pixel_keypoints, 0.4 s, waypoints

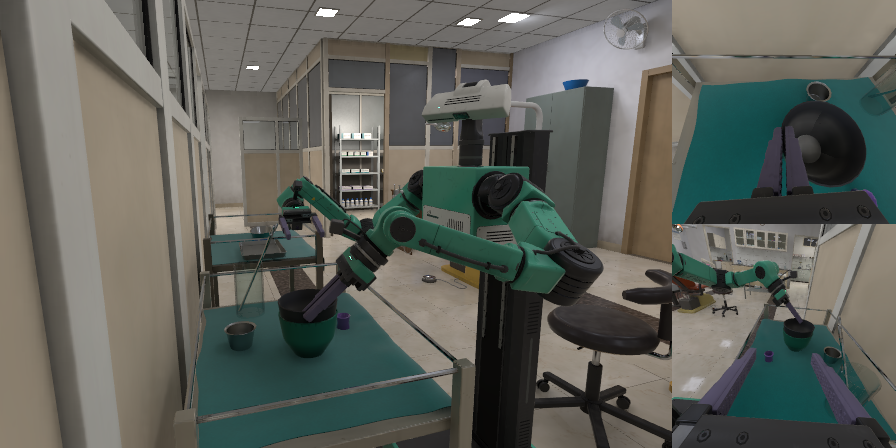R -83 27 1020, 28 45 -85, -96 6 -29, 80. L -48 165 708, -70 71 9, -21 -33 92, 4. Camera 1164, -1 -99 -17

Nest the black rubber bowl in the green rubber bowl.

R460485500 L517563499471623508474638493
